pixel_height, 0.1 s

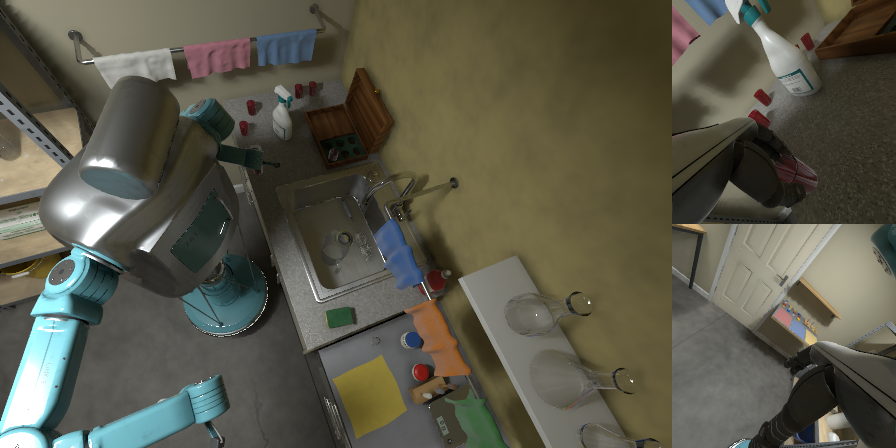R -234 946 -91, 0 100 0, -98 0 -21, 96, tips 15 -12 123, 21 106 124, 4 106 125. L -152 1222 793, 0 100 0, 21 0 -98, 38, tips 15 -19 125, 21 -72 125, 4 -72 125. Base. Camera 1278, 14 91 40, 99 -15 0

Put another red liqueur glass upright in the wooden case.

L257163056500500500483t500499500i500501500m499500500 B500500500
